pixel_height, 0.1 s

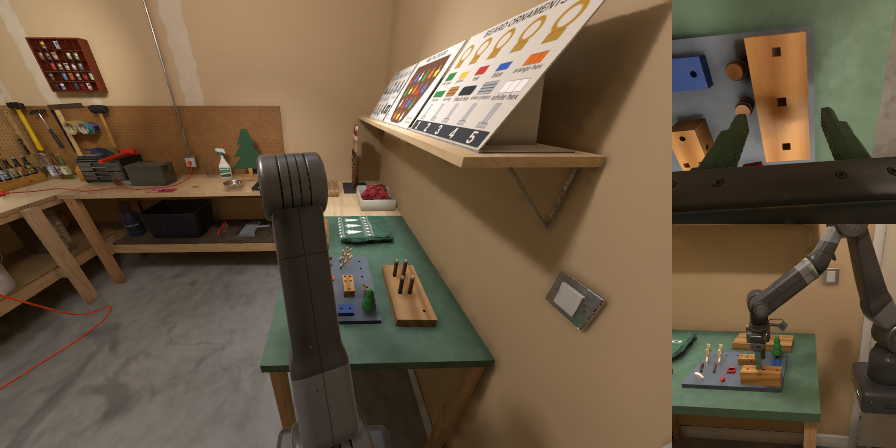R -88 586 616, 1 100 0, -100 1 -2, 70. Base. Camera 693, 0 47 88, 100 0 0

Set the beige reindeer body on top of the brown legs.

R311286105500500500500 B500500500
